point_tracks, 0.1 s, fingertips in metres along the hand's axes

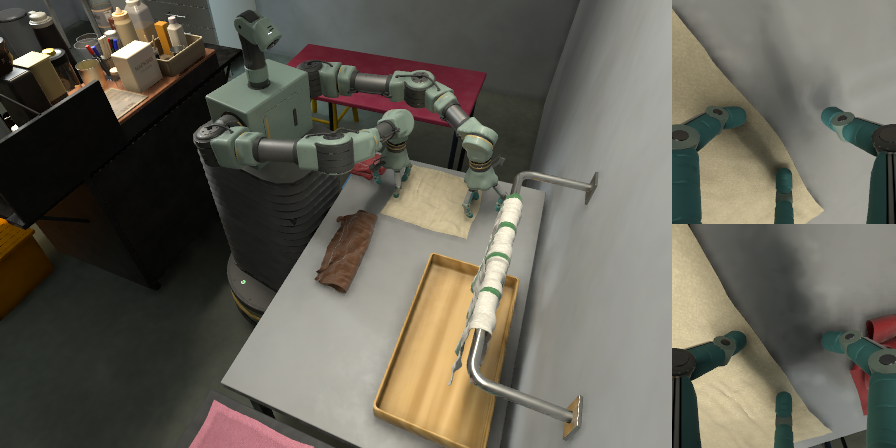R 190 -132 1442, 4 68 73, -11 -72 68, 79, tips 0 -48 146, 41 24 146, -41 23 146. L 451 -57 1352, 23 72 65, 88 12 -45, 80, tips 0 48 147, 42 -24 147, -41 -24 147. Base. Camera 1769, -4 -68 -73
0: (394.4, 154.1, 1.355)
1: (395.3, 193.1, 1.409)
2: (389.5, 173.4, 1.476)
3 thumb: (0.000, -0.048, 0.146)
4 index: (0.041, 0.024, 0.146)
5 middle: (-0.041, 0.023, 0.146)
10: (479.6, 173.7, 1.274)
11: (497.2, 206.2, 1.329)
12: (464.0, 202.9, 1.375)
13 thumb: (0.000, 0.048, 0.147)
14 index: (0.042, -0.024, 0.147)
15 middle: (-0.041, -0.024, 0.147)
base: (0.000, 0.000, 0.000)

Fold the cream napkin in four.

0: (394.2, 155.1, 1.358)
1: (395.2, 194.0, 1.412)
2: (389.3, 174.3, 1.479)
10: (479.3, 174.9, 1.277)
11: (497.0, 207.3, 1.333)
12: (463.7, 203.9, 1.378)
15 middle: (-0.042, -0.024, 0.147)
